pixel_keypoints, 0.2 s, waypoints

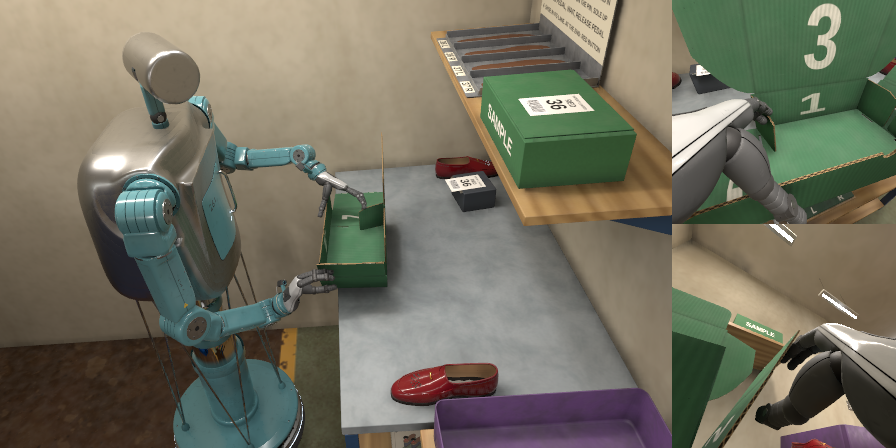R -15 151 1409, 99 -17 -1, -10 -51 -85, 64, tips 15 7 125, 21 86 125, 4 87 125. L 7 -34 1680, 5 100 -6, -100 5 6, 96, tips 0 10 121, 22 -131 106, 4 -128 109. Base. Camera 1901, -8 -80 -60

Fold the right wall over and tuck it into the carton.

R449590500494591500492565505t500500500i501500500m500500500 L499426501483484500519481501t500500500i489500498m507502501 B500500500
